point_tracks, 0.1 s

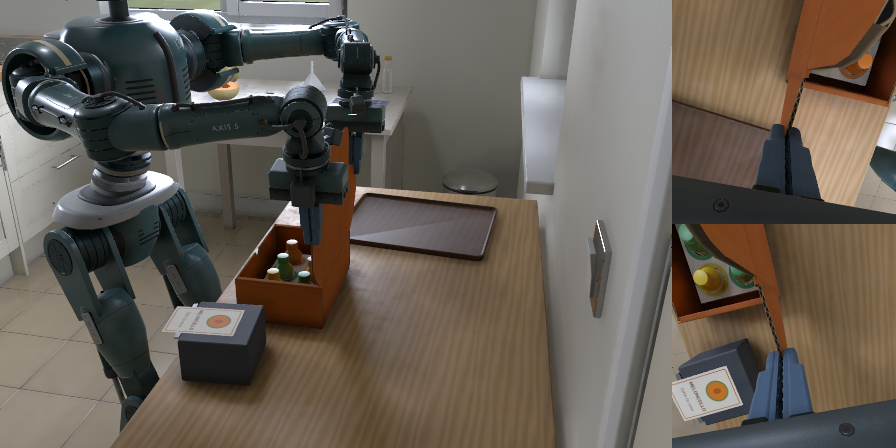R -36 18 1111, 4 84 54, 97 8 -21, 2. L 35 -111 1403, -2 96 27, -98 -8 20, 2. Base. Camera 1536, -1 -91 -42
0: (306.7, 166.3, 1.046)
1: (304.9, 233.8, 1.114)
2: (318.6, 235.0, 1.109)
10: (354.4, 105.0, 1.371)
11: (347.2, 166.1, 1.406)
12: (358.2, 166.8, 1.401)
base: (0.000, 0.000, 0.000)

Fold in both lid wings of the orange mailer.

0: (303.8, 166.0, 1.048)
1: (303.7, 233.3, 1.115)
2: (316.0, 234.8, 1.110)
10: (351.9, 104.9, 1.371)
11: (345.7, 166.2, 1.405)
12: (355.9, 166.6, 1.402)
